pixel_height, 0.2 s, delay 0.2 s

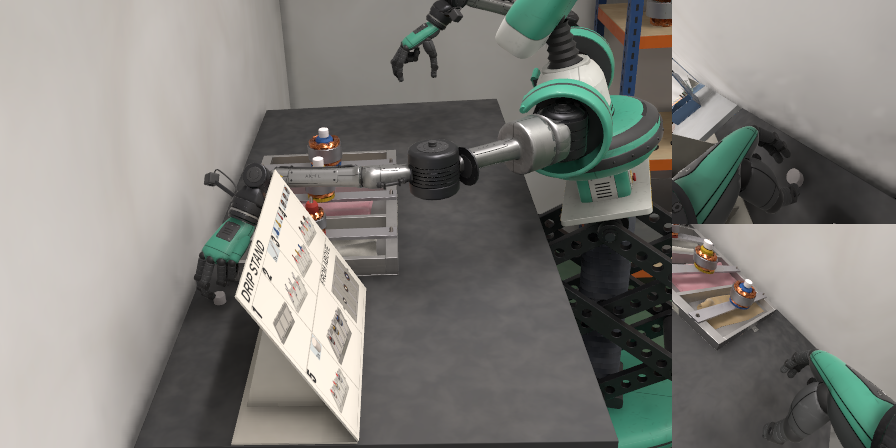R 168 658 2088, -1 100 0, -99 -1 -11, 74, tips 15 2 125, 24 91 126, 7 91 125, -10 40 66, -21 39 59. L -289 805 1318, -16 99 1, 51 7 86, 38, tips 15 -21 124, 23 -73 126, 6 -73 125, -10 -40 66, -21 -39 59. Base. Camera 845, -3 46 89, 100 7 0

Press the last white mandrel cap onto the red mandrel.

R416074187500500500501t500500500i500500500m500499500r500500500l500500500 L217288031500501500501t500500500i500500500r500500500l499500500 B500500500
